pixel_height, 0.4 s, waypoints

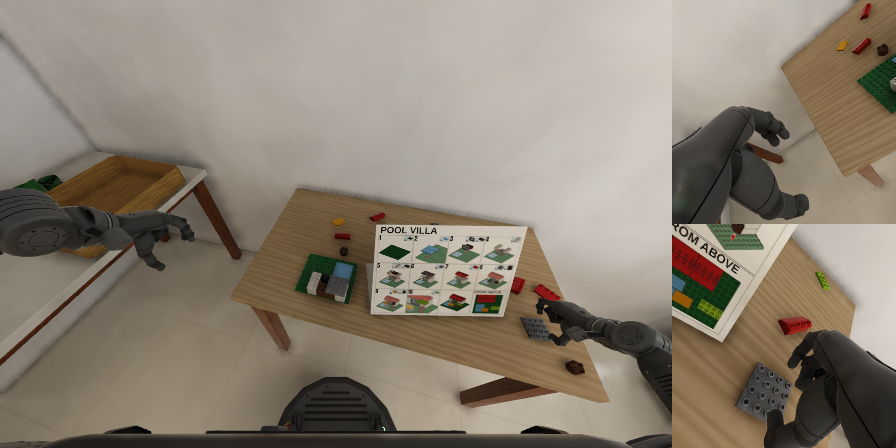R 615 687 233, -1 100 0, 10 0 99, 34, tips 15 13 111, 15 81 112, 6 44 74, -10 40 66, -21 39 60. L -368 413 303, 0 100 0, -26 0 -97, 68, tips 15 -5 124, 24 -89 126, 6 -88 125, -10 -40 66, -21 -39 60. Base. Head 0 47. Camera 726, 0 73 68, 100 0 0

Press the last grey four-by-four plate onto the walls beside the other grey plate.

R540326024500501499500t500499500i500500500m500500500r500500500l501500500 L173249314500500500499t500501500i500499500m500500500r500500500l499500499 B500500500
